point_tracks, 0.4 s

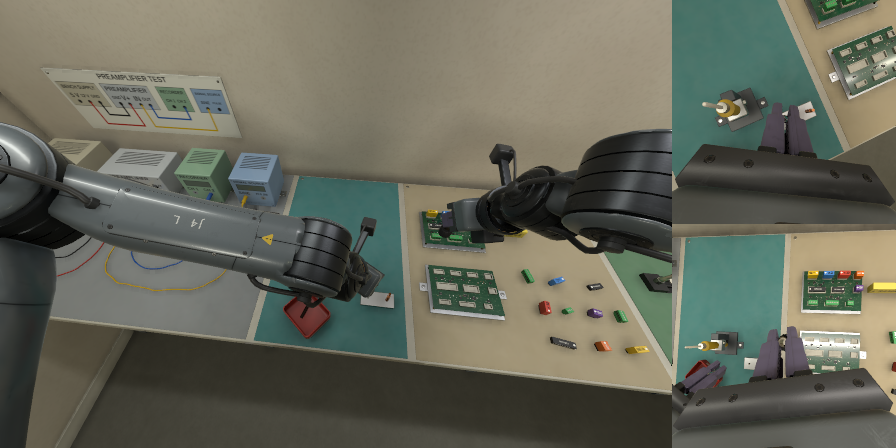R 234 -9 490, -5 7 100, 100 -8 6, 11. L 69 104 552, 34 15 93, 78 51 -37, 8. Camera 664, 0 -58 -81
0: (493.1, 211.5, 0.370)
1: (444.1, 219.2, 0.489)
2: (459.0, 218.0, 0.491)
10: (350.6, 270.5, 0.440)
11: (370.6, 272.6, 0.547)
12: (360.4, 265.4, 0.557)

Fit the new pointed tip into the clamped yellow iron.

0: (492.9, 211.5, 0.370)
1: (446.5, 219.0, 0.489)
2: (456.2, 218.2, 0.490)
10: (324.4, 235.4, 0.421)
11: (345.8, 241.1, 0.532)
12: (337.9, 237.1, 0.538)
